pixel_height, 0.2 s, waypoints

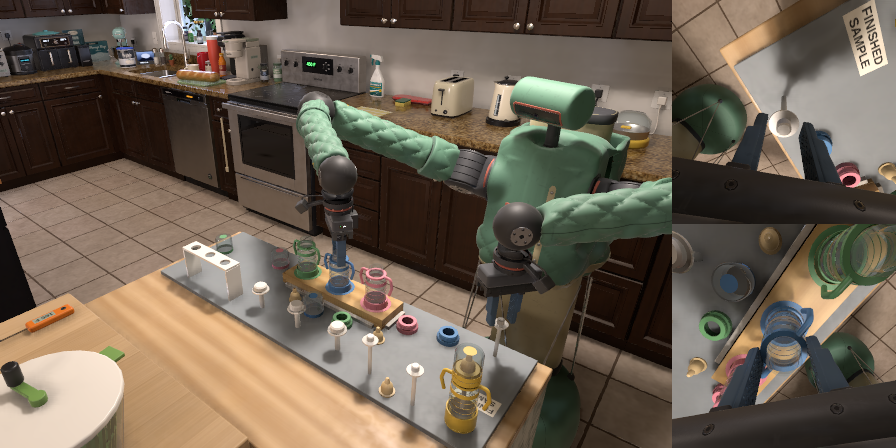R -1 591 1003, 0 100 0, -18 0 98, 47. L 326 608 779, 0 100 1, -98 0 -18, 34. Base. Camera 721, -1 45 89, 100 1 0

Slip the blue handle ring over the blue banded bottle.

R338255131500500500512 L500316113500500500476 B500500500
